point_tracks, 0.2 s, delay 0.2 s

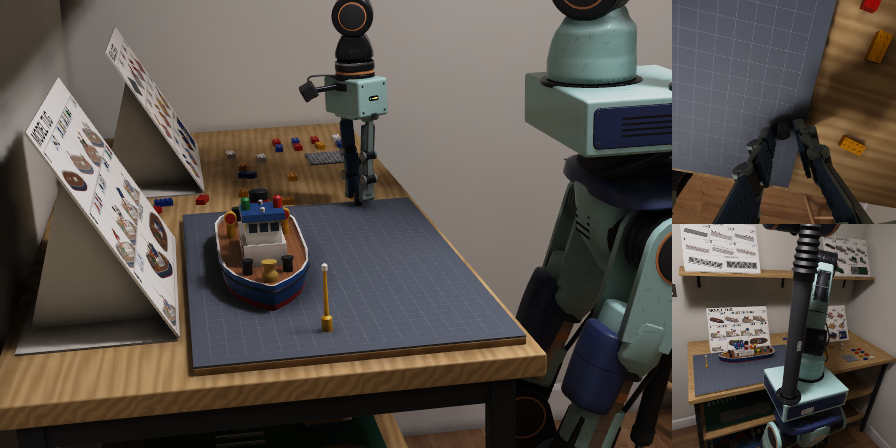R 38 -62 1849, 4 96 28, -58 -20 79, 26. Base. Camera 1321, -4 -96 -28
0: (355.6, 113.5, 1.816)
1: (366.7, 187.7, 1.831)
2: (350.1, 182.8, 1.867)
base: (0.000, 0.000, 0.000)

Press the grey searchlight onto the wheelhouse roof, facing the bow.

0: (355.6, 113.3, 1.816)
1: (362.0, 186.1, 1.841)
2: (354.7, 183.9, 1.857)
